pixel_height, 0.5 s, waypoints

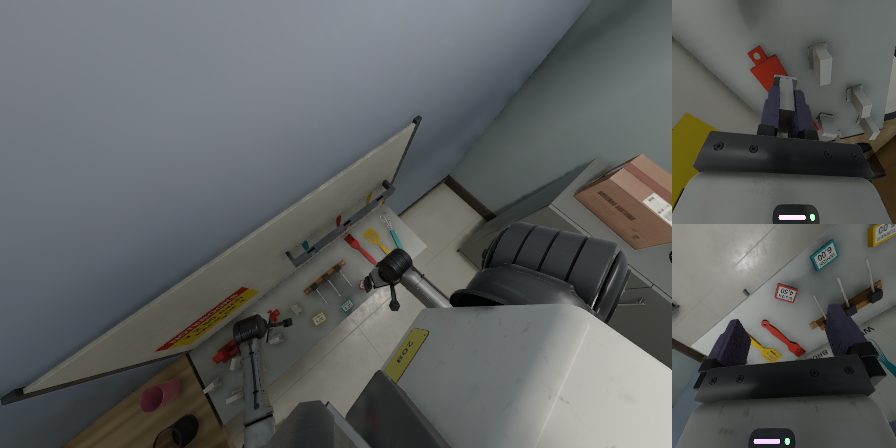R 159 826 93, -9 97 -20, -96 -14 -24, 94. L -261 923 -53, 1 100 0, -2 0 -100, 14. Base. Camera 1036, 0 93 36, 100 0 0

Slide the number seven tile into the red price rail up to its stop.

R379282209 L263319061500425501486 B500500500
